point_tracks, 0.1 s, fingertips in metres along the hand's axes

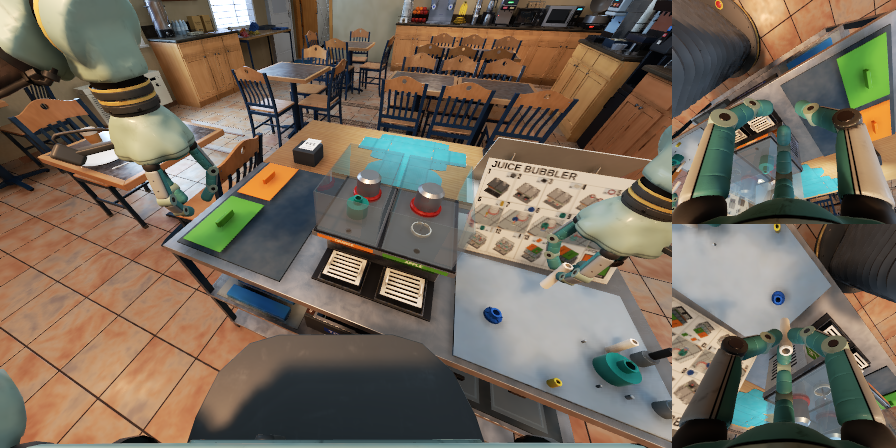R 409 81 400, 0 69 72, -99 -10 10, 9, tips 0 -11 146, 12 6 146, -11 7 146. L -253 -43 391, 0 69 72, -93 -27 26, 30, tips 0 23 147, 20 -11 147, -20 -12 147. Base. Camera 616, 0 -69 -72
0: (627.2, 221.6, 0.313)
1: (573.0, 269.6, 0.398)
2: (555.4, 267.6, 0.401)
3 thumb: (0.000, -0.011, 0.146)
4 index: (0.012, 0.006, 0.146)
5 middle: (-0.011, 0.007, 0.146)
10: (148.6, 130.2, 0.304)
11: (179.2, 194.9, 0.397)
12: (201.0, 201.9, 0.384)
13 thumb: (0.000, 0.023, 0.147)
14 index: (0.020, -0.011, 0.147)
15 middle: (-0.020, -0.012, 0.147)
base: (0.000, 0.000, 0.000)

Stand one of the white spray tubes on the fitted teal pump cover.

0: (623.9, 181.8, 0.292)
1: (564.7, 241.3, 0.377)
2: (551.7, 239.9, 0.379)
3 thumb: (0.000, 0.000, 0.141)
4 index: (-0.002, -0.001, 0.138)
5 middle: (0.002, -0.001, 0.138)
10: (148.5, 130.2, 0.304)
11: (179.3, 195.0, 0.397)
12: (201.0, 201.8, 0.384)
14 index: (0.020, -0.012, 0.147)
15 middle: (-0.020, -0.011, 0.147)
